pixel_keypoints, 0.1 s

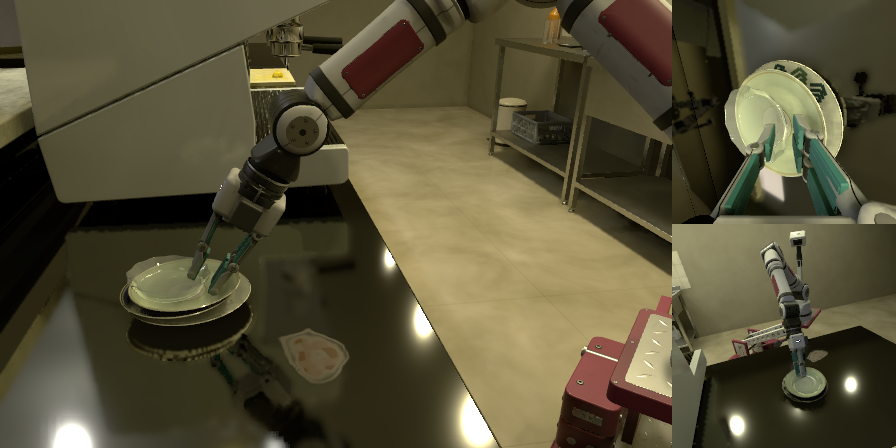R -178 66 780, -53 79 31, 85 47 25, 22. Camera 416, 0 -92 -38

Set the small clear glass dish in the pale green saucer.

R414467500358558499388581501
